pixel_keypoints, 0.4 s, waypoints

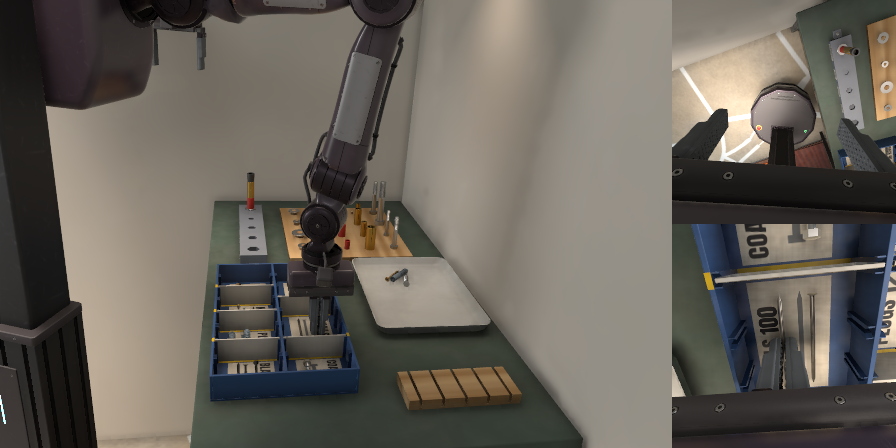R -33 183 1017, -6 93 37, -99 0 -17, 3. L -379 -387 1362, -6 93 37, 97 15 -20, 110. Base. Camera 571, 6 -93 -37

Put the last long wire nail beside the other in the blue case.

R484561500485650500475651501 L340178500 B500500500
